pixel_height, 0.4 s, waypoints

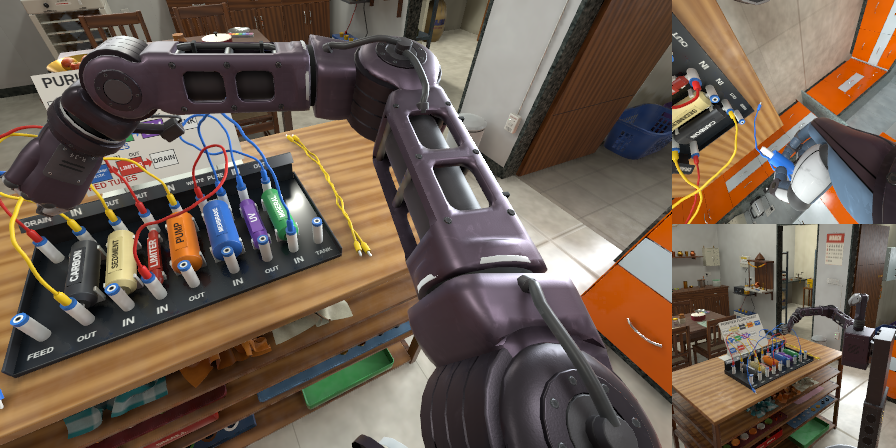R -362 240 304, -86 34 38, -15 55 -82, 3, tips 14 27 90, 15 48 92, 6 38 53, -9 36 47, -18 35 43. Base. Head -41 46. Camera 607, 0 72 70, 100 0 0

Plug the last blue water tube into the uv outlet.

R108185333495506501497t503520488i504480486m500500500r500500500l500500500 B500500500 E500500
